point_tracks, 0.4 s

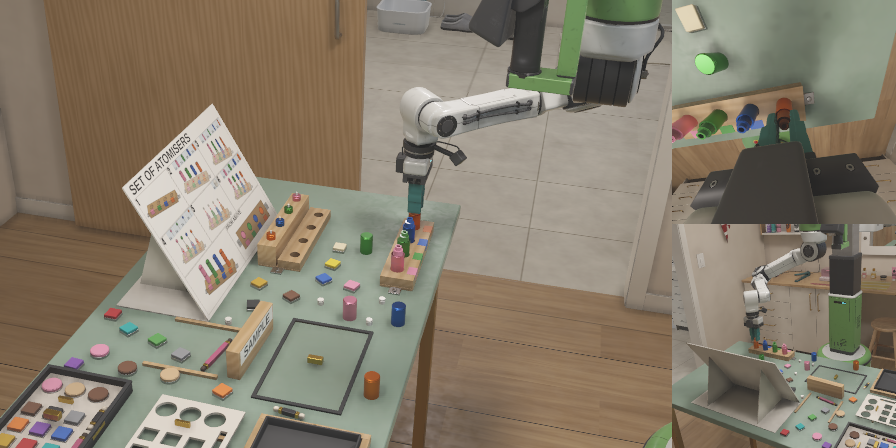R 173 -42 1955, -2 87 49, 26 -47 84, 18. Base. Camera 1804, 2 -87 -49
0: (418.0, 153.5, 1.897)
1: (413.0, 207.7, 1.939)
2: (416.3, 199.7, 1.972)
base: (0.000, 0.000, 0.000)

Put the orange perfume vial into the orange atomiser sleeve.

0: (418.3, 156.6, 1.900)
1: (412.6, 212.1, 1.937)
2: (417.0, 201.1, 1.981)
